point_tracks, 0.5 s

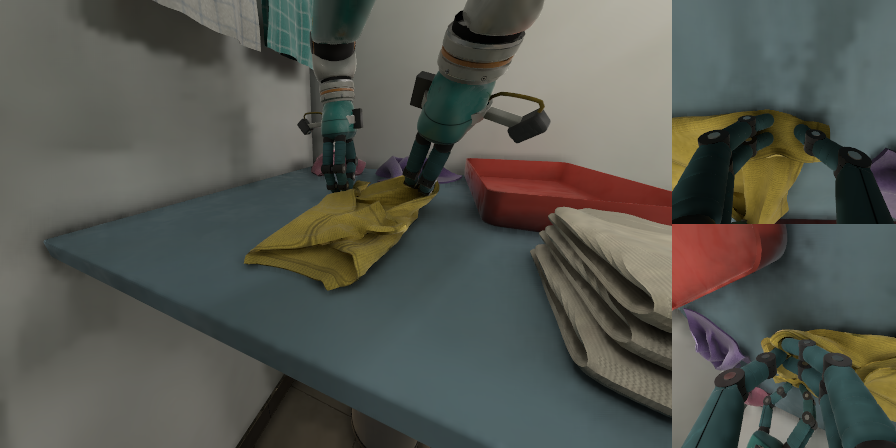R 131 -67 333, 5 52 85, -60 70 -39, 0, tips 0 -6 146, 12 6 147, -12 5 148. L 18 -76 445, 10 93 35, 41 -36 84, 22, tips 0 20 146, 12 -19 147, -12 -19 147. Base. Head 17 23. Camera 123, 0 -92 -39
0: (456.2, 96.7, 0.231)
1: (425.9, 173.5, 0.337)
2: (419.9, 181.8, 0.329)
3: (0.000, -0.006, 0.146)
4: (0.012, 0.006, 0.147)
5: (-0.012, 0.005, 0.148)
10: (338.4, 118.5, 0.402)
11: (348.0, 182.4, 0.462)
12: (340.1, 187.1, 0.427)
13: (0.000, 0.020, 0.146)
14: (0.012, -0.019, 0.147)
15: (-0.012, -0.019, 0.147)
base: (0.000, 0.000, 0.000)
head: (0.299, 0.401)

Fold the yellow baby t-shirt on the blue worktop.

0: (455.8, 100.3, 0.231)
1: (425.6, 175.5, 0.338)
2: (420.1, 184.1, 0.330)
3: (0.000, 0.025, 0.126)
4: (0.012, -0.019, 0.133)
5: (-0.012, -0.022, 0.133)
10: (338.3, 119.6, 0.403)
11: (348.0, 183.2, 0.463)
12: (340.0, 188.0, 0.428)
13: (0.000, 0.021, 0.146)
14: (0.012, -0.020, 0.147)
15: (-0.012, -0.020, 0.147)
